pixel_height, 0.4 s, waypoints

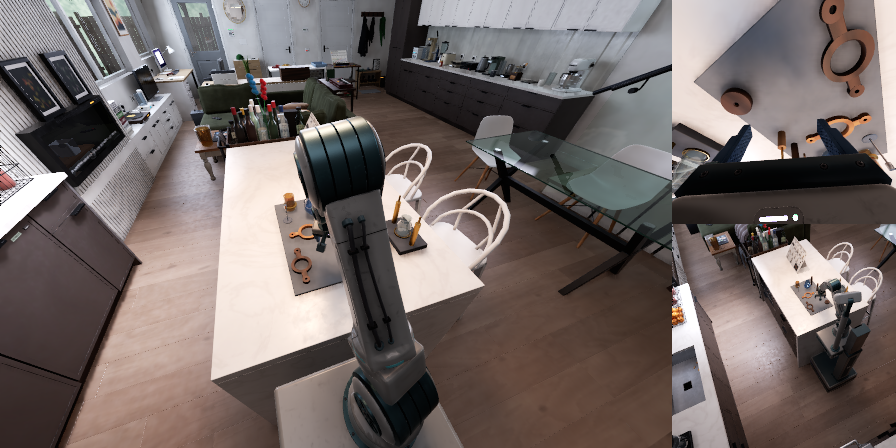R -14 601 569, 6 94 35, -99 0 17, 93. Base. Head -19 42. Camera 713, 0 67 74, 100 0 0

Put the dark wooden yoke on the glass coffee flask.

R297257071508496499507 B500500500
